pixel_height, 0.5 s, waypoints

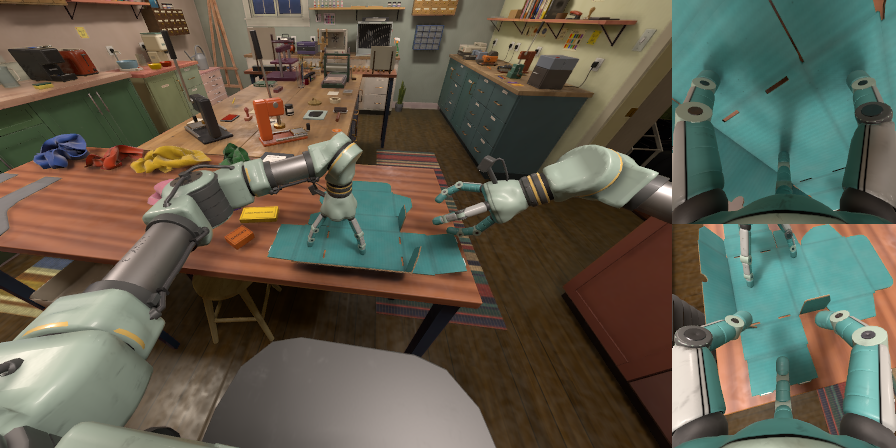R 256 346 398, -70 65 28, 62 38 68, 74, tips 0 -48 147, 41 24 147, -36 19 146. L 7 451 438, 0 100 1, 19 0 98, 142, tips 0 81 147, 71 -41 147, -71 -41 146. Base. Camera 466, 0 68 73, 100 0 0

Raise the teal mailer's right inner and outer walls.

R460236059500501501505t500500500i501500500m494506500 L338237007499500500491t500498501i495505502m502500501 B500500500
